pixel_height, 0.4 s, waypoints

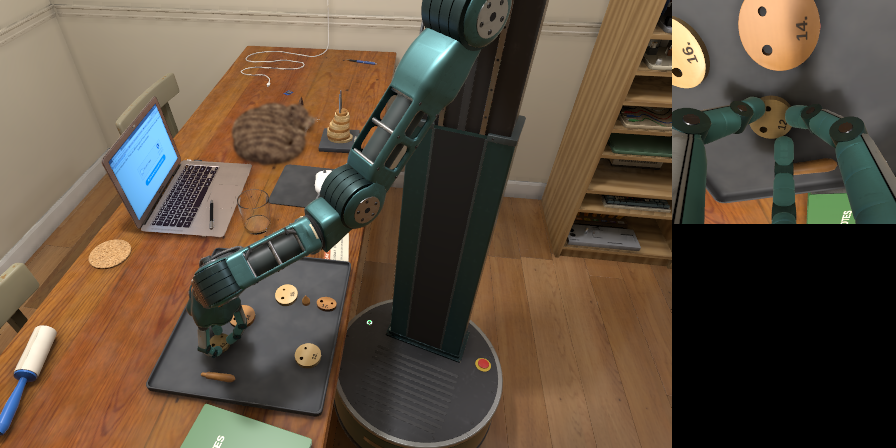R -242 799 556, 0 100 0, 62 0 -78, 26, tips 0 -27 153, 9 5 153, -22 13 153. Base. Camera 827, -1 67 75, 100 2 0

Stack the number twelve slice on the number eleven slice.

R223337031500501500484t500511496i488493492m512493495 B501500499
